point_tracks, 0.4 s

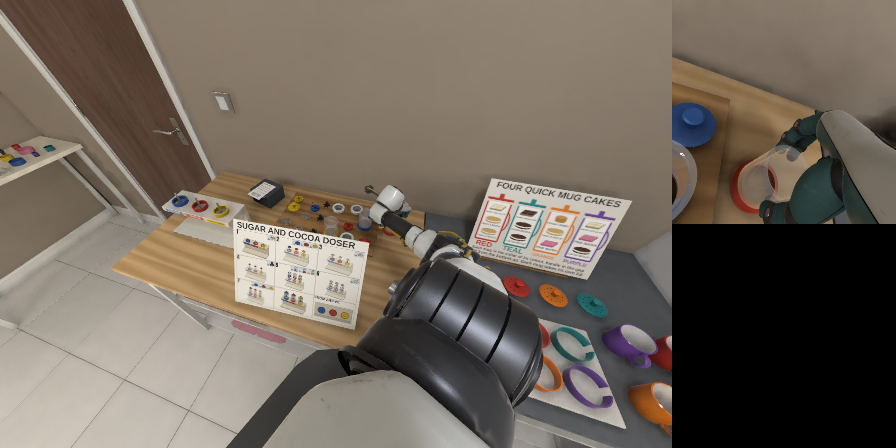R 243 -19 957, 0 68 73, 66 -55 51, 51, tips 15 13 125, 24 79 125, 6 79 125, -10 43 56, -22 42 51. Base. Head -49 47. Camera 757, 0 -68 -73
0: (397.5, 197.0, 0.869)
1: (387.3, 223.1, 0.939)
2: (396.1, 214.1, 0.975)
3: (0.015, 0.013, 0.125)
4: (0.024, 0.079, 0.125)
5: (0.006, 0.079, 0.125)
6: (-0.010, 0.043, 0.056)
7: (-0.022, 0.042, 0.051)
base: (0.000, 0.000, 0.000)
head: (-0.854, 0.818)

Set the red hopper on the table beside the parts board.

0: (397.7, 197.0, 0.870)
1: (387.4, 223.0, 0.940)
2: (396.2, 214.1, 0.976)
3: (0.015, 0.011, 0.125)
4: (0.024, 0.081, 0.125)
5: (0.006, 0.080, 0.125)
6: (-0.011, 0.042, 0.056)
7: (-0.021, 0.041, 0.051)
